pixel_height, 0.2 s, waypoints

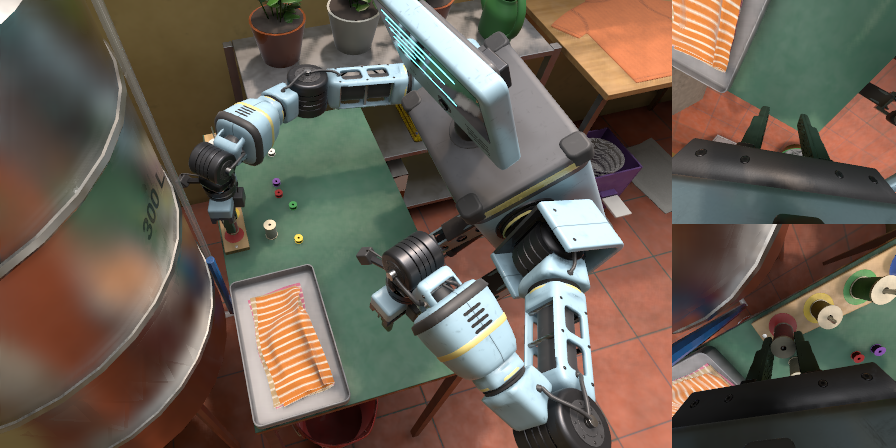R -245 914 632, 0 100 1, -2 -1 100, 29. L 118 819 352, 0 100 0, 80 0 60, 40. Base. Camera 983, 0 82 57, 100 0 0

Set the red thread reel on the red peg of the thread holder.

R231222064500499500498 L396316164500500500500 B500500500
